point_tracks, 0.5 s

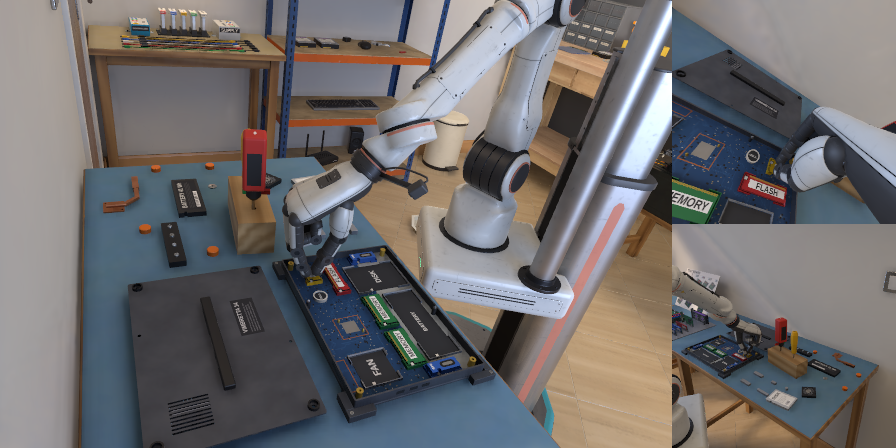R -44 76 841, -14 85 51, -96 2 -29, 0, tips 20 56 176, 24 75 178, 9 64 89, -15 60 80, -32 60 72. Base. Camera 1345, 13 -84 -52
0: (318.2, 207.1, 0.780)
1: (315.4, 265.6, 0.844)
2: (304.5, 266.1, 0.838)
3: (0.020, 0.056, 0.176)
4: (0.024, 0.075, 0.178)
5: (0.009, 0.064, 0.089)
6: (-0.015, 0.060, 0.080)
7: (-0.032, 0.060, 0.072)
base: (0.000, 0.000, 0.000)

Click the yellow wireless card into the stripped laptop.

0: (318.1, 211.1, 0.786)
1: (315.8, 268.7, 0.850)
2: (305.0, 269.4, 0.844)
3: (0.023, 0.079, 0.168)
4: (0.027, 0.055, 0.169)
6: (-0.015, 0.061, 0.080)
7: (-0.031, 0.059, 0.072)
